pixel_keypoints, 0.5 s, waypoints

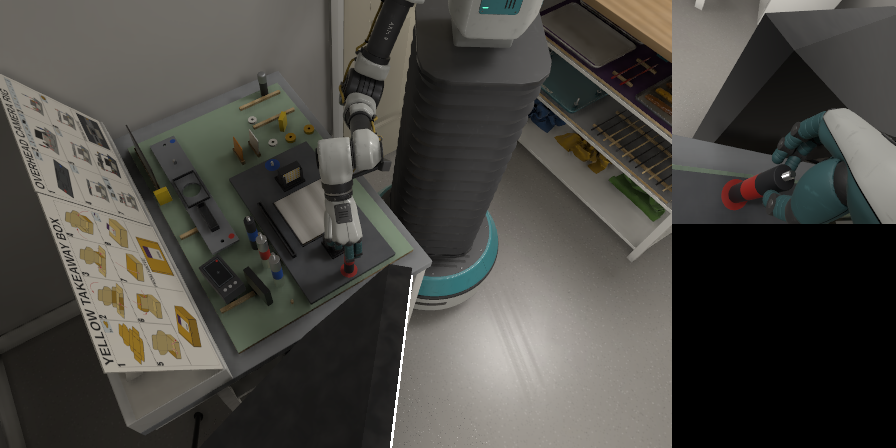R 31 50 1144, 0 52 85, 18 84 -51, 25, tips 15 26 124, 24 67 125, 6 66 124, -10 42 56, -22 42 50. Base. Camera 1948, -1 -53 -85

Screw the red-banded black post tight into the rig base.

R513488499505527492520534506t500504500i500496500m500498501r500498510l501497509 B500500500
